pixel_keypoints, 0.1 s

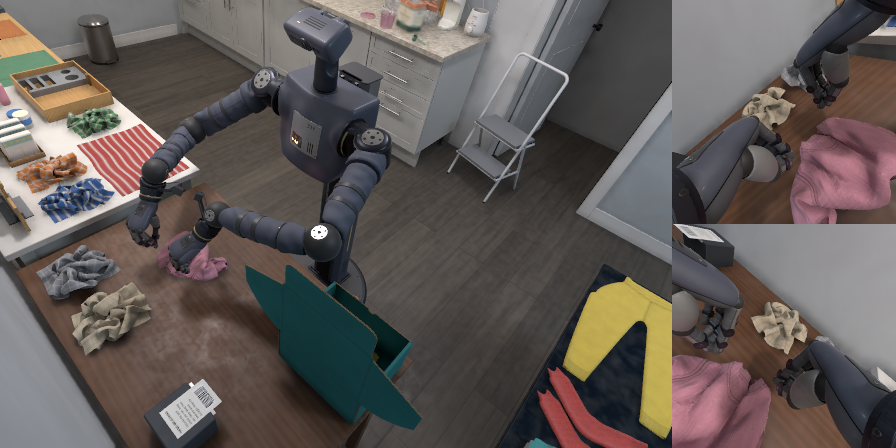R -558 58 1226, 3 75 66, -46 60 -66, 0, tips 13 43 123, 23 50 126, 3 50 125, -12 51 122, -28 53 109. L -450 111 1197, -19 59 79, 84 -32 44, 0, tips 14 -43 124, 22 -52 126, 4 -49 125, -13 -51 122, -27 -53 109. Base. Camera 1057, 11 -70 -71

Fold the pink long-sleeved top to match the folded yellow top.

R304483499321524500316531501t500499500i500503501m500502500r500503500l500503500 L345521501355552502345557499t500500499i500499500m500498500r500497500l499497500
